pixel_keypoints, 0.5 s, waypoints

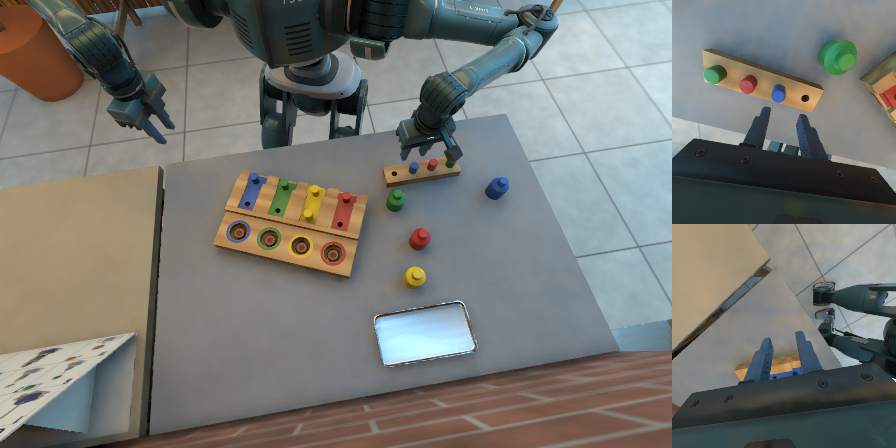R -392 -211 703, 4 39 92, 25 -90 37, 32. L 188 -173 750, -2 27 96, -97 24 -9, 37. Base. Camera 728, -3 -39 -92

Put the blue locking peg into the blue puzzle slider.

R293300501322375501333348501 L596353519570398517591390517 B500500500
